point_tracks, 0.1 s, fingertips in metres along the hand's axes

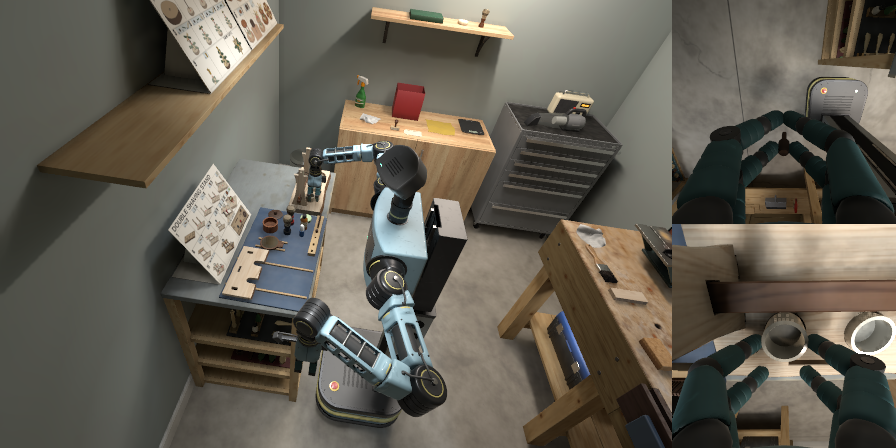R -108 -139 1771, -8 74 67, 12 -66 74, 40, tips 19 -27 131, 19 29 131, -19 25 131, -19 -24 130. L -79 377 968, -11 74 67, 11 -66 75, 0, tips 19 6 130, 19 -7 130, -19 -13 131, -19 12 131. Base. Camera 1155, 11 -73 -67
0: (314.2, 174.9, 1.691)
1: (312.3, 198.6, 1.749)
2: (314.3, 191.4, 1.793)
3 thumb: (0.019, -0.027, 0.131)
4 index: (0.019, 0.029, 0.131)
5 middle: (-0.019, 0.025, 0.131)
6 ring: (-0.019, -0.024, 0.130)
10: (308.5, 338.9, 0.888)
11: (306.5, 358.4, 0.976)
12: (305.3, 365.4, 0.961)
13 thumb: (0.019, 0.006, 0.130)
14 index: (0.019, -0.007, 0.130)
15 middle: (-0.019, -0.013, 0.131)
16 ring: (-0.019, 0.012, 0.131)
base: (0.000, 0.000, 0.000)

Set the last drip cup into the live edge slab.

0: (313.5, 175.7, 1.695)
1: (312.2, 198.5, 1.758)
2: (313.7, 193.1, 1.792)
3 thumb: (0.019, -0.025, 0.131)
4 index: (0.019, 0.026, 0.131)
5 middle: (-0.019, 0.024, 0.131)
10: (308.4, 339.0, 0.888)
11: (306.5, 358.5, 0.976)
12: (305.2, 365.5, 0.961)
13 thumb: (0.019, 0.004, 0.129)
14 index: (0.019, -0.004, 0.129)
15 middle: (-0.019, -0.007, 0.130)
16 ring: (-0.019, 0.007, 0.130)
